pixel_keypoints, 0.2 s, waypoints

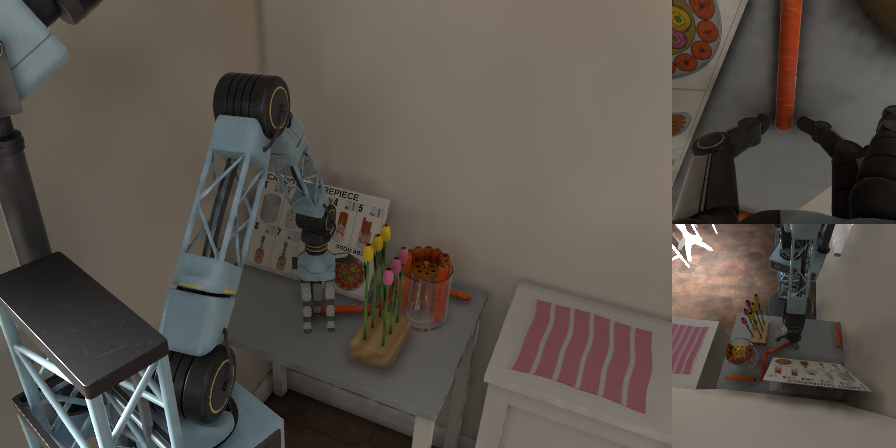R -54 218 1637, -1 86 51, 9 51 -85, 35, tips 0 -30 175, 30 124 157, 0 28 178, -30 122 159. Base. Camera 1806, 2 -86 -51

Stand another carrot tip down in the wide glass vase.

R479572506479612508480633504t500500500i500499501m500499500r500503497 B500500500
